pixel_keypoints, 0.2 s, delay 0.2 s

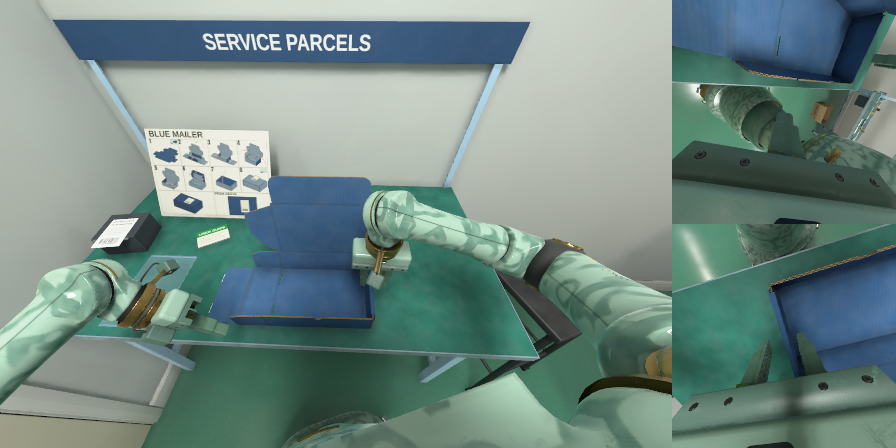R 87 131 522, -2 71 70, -100 -7 4, 36. L -226 206 439, 64 54 55, 77 -41 -49, 0. Base. Head -15 46. Camera 586, 0 -69 -72

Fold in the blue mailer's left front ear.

R536570623540607608522606606 L297640540367666518363669519
